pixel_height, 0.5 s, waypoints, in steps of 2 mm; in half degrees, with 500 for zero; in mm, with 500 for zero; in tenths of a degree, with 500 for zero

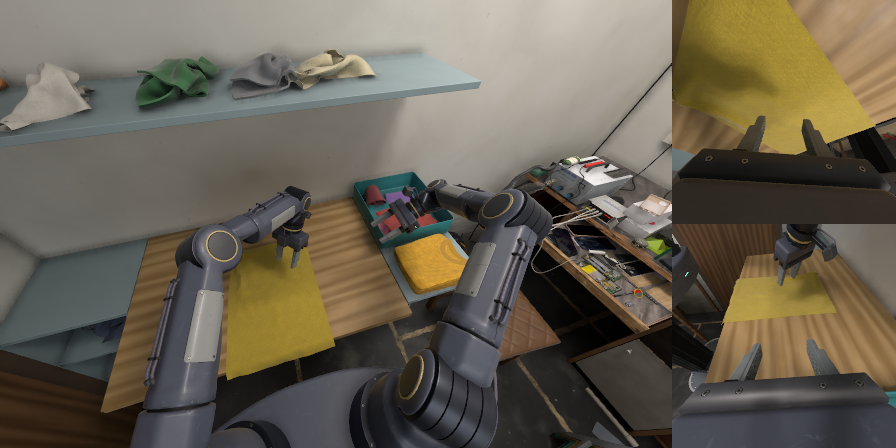R 144 620 540, -81 54 -23, -28 -1 96, 64. L -167 687 471, -22 92 -33, 84 0 -54, 52. Base. Camera 1571, 0 73 68, 100 0 0

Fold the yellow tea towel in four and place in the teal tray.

R394238472492499524500 L308270425481560523500 B500500500
